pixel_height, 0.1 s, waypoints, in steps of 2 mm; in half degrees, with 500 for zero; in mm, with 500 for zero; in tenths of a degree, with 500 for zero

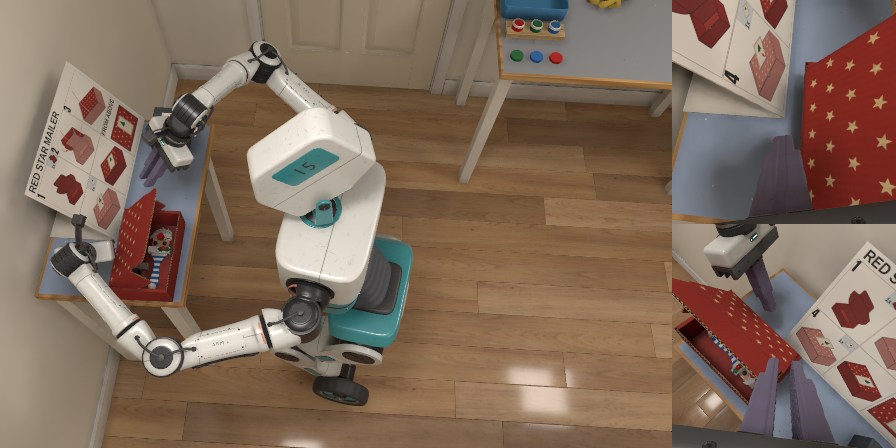R -437 1336 758, -54 82 -20, -53 -14 83, 13. L -580 1501 644, -7 87 50, 99 -1 16, 0. Base. Camera 2422, 2 90 43, 100 -2 0

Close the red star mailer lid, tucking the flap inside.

R139194547505489496500 L109239447500516500501 B500500500
